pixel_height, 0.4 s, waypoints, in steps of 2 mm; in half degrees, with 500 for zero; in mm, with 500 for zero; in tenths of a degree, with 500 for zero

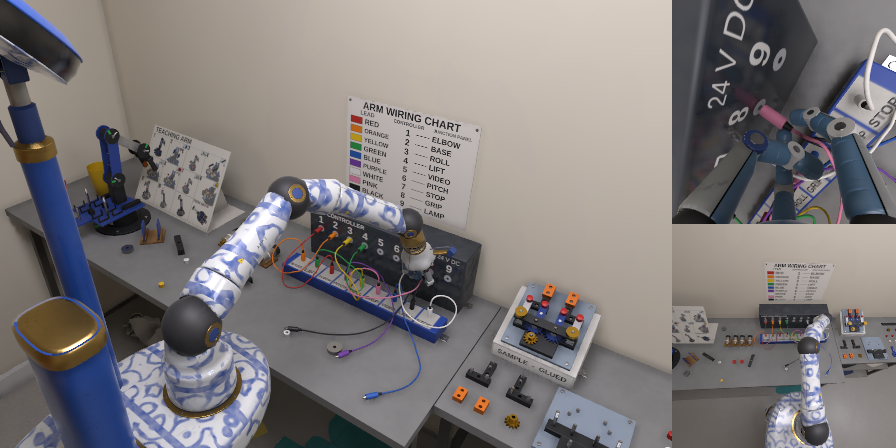R 258 922 1203, 29 90 32, -59 43 -68, 23, tips 0 28 102, 13 8 147, -13 8 146. Base. Camera 1841, 0 53 85, 100 -1 0

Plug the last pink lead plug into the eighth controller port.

R423275460500500500493t500500499i477488486m522487486 B500500500
